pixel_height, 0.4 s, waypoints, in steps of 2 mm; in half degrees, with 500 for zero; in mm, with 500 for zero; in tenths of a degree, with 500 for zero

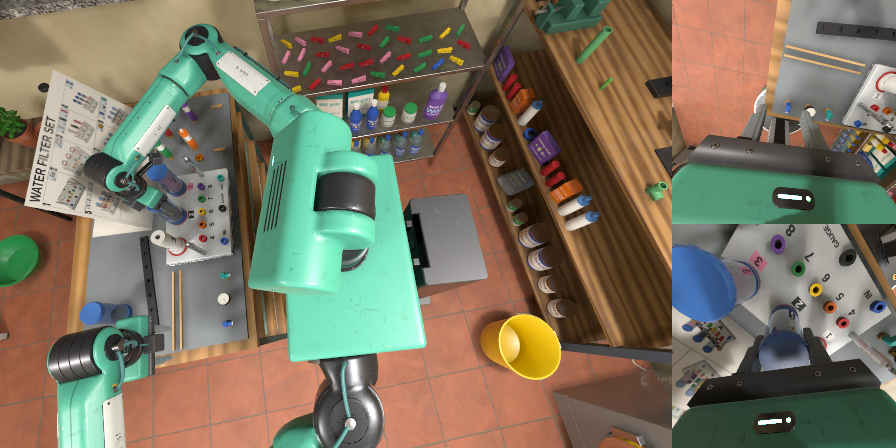R -518 806 323, 0 100 0, 90 0 -43, 56. L -390 707 -45, 0 100 0, -21 0 98, 50. Base. Camera 1836, -1 95 31, 100 1 0

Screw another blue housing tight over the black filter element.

R162205515499600500490 L163343565500500500500 B500500500
